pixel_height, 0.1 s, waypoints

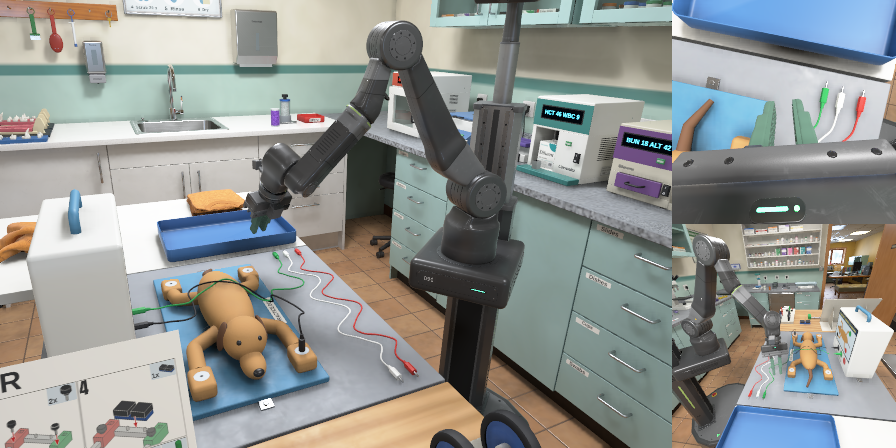R -194 465 1194, -33 87 37, 74 0 67, 18. Base. Camera 583, 1 35 94, 100 -2 0

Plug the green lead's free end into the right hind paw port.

R272236068500529500500 B501500500
